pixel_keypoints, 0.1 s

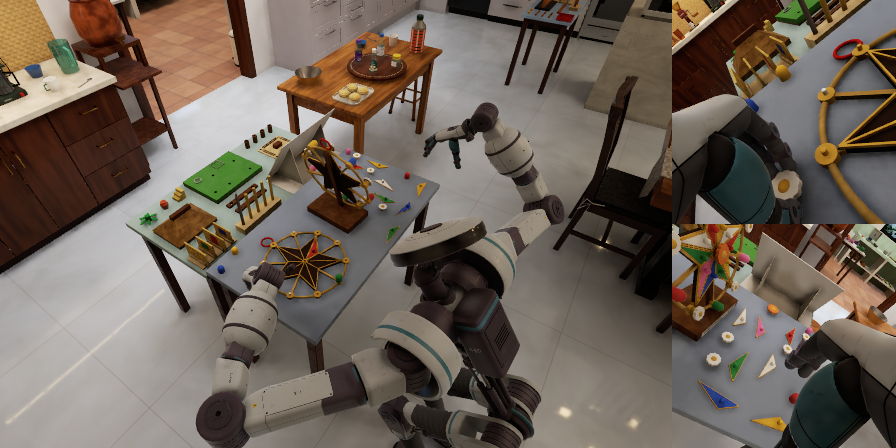R 436 -268 1648, 2 70 71, -79 -43 44, 119, tips 21 -14 152, 30 130 154, 6 130 155. L -290 256 1519, -2 69 73, 73 51 -46, 30, tips 21 -31 153, 34 -81 155, 9 -82 154. Base. Camera 2085, -2 -70 -71

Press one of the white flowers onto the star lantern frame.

L419566492425598495420591490t502481495i498511497m500508497 B500500500
